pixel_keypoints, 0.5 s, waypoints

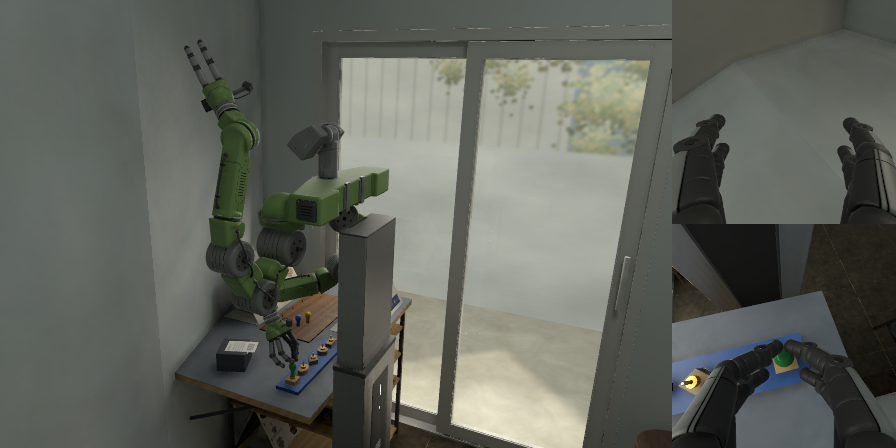R -162 484 1874, 42 90 -10, -62 21 -75, 0, tips 18 -8 147, 18 8 147, -18 26 146, -18 -26 147. L -354 -424 1414, -45 -82 36, 9 35 93, 126, tips 18 74 147, 18 -74 147, -18 -74 147, -18 74 147. Base. Camera 1099, 2 -96 -28

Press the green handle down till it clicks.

R439660505455702507449708503t500500501i500499499m500500500r500501500 L385313500377288500359237500i500500500m500500500r500500500 B500499500
